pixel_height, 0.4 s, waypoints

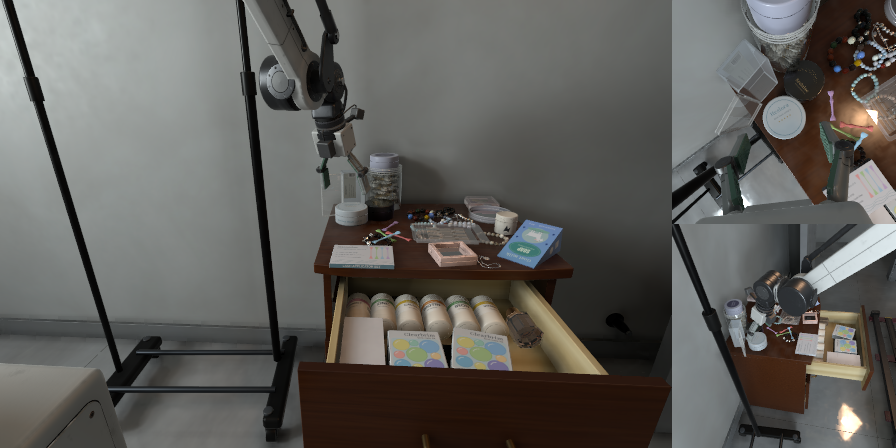R 17 211 824, 19 94 30, 85 0 -53, 97. Base. Camera 441, -1 35 94, 100 3 0

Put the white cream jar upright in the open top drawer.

R350213155500506500500 B500500500
